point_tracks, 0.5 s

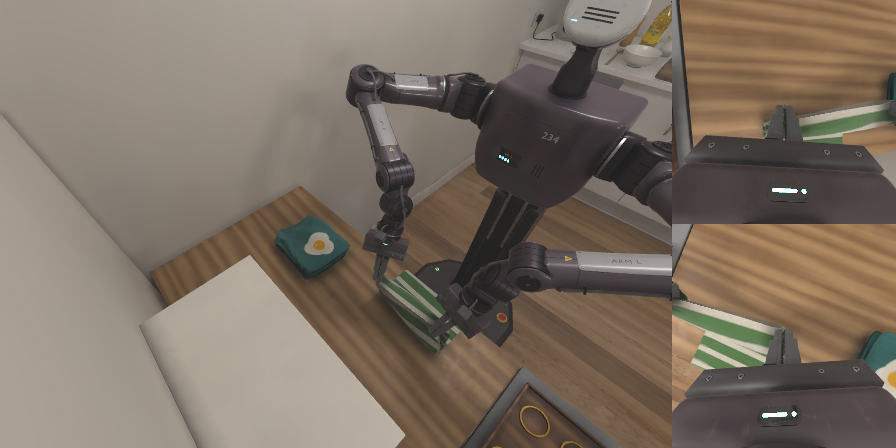R 116 143 881, -17 92 35, -92 -27 27, 2. L 244 261 784, -45 68 58, -54 -72 43, 3. Base. Camera 1725, -3 -66 -75
0: (387.1, 235.3, 0.839)
1: (381.3, 276.3, 0.878)
2: (373.5, 273.7, 0.884)
10: (468.8, 303.2, 0.715)
11: (431.6, 325.4, 0.789)
12: (437.9, 333.5, 0.780)
base: (0.000, 0.000, 0.000)

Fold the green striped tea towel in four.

0: (373.1, 249.2, 0.831)
1: (369.5, 288.4, 0.877)
2: (362.5, 286.5, 0.882)
10: (454.8, 319.8, 0.707)
11: (420.2, 339.2, 0.786)
12: (426.2, 347.2, 0.777)
